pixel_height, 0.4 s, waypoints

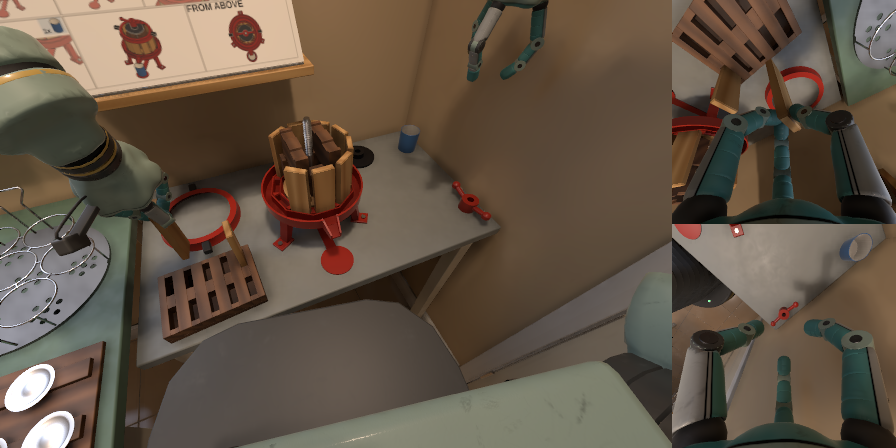R 259 194 506, 0 100 0, 77 0 64, 53, tips 0 -34 146, 30 17 146, -30 17 147. L -286 326 285, -14 94 31, -94 -3 -34, 6, tips 0 15 146, 5 -7 143, -5 -7 143. Base. Head -11 51. Camera 523, 0 78 63, 100 0 0

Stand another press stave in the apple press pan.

R485066328t500500500i500500500m500500500 L221153238500516498498t500481489i484513487m516513487 B500500500
